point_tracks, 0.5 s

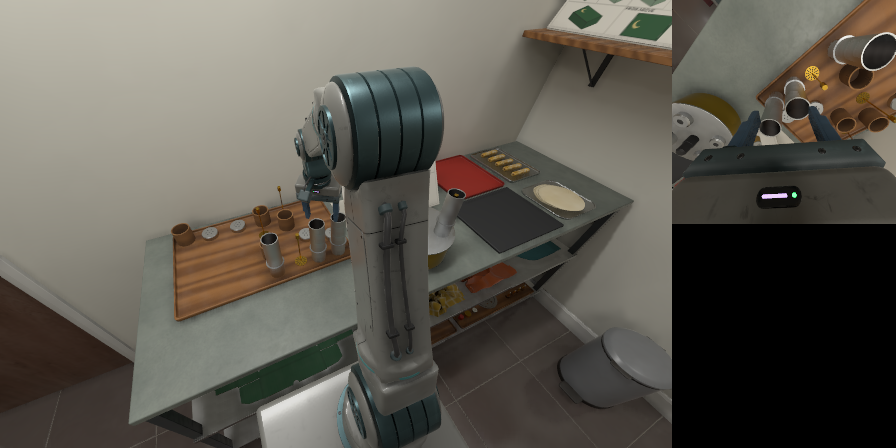R -40 -25 741, 4 68 74, -98 -11 15, 70. Base. Head -23 44. Camera 1545, 0 -71 -70
0: (317.1, 180.1, 0.653)
1: (336.5, 215.7, 0.735)
2: (305.5, 212.4, 0.748)
base: (0.000, 0.000, 0.000)
head: (-0.403, 0.775)

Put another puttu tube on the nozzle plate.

0: (265.8, 184.9, 0.630)
1: (290.9, 218.3, 0.721)
2: (256.8, 223.0, 0.709)
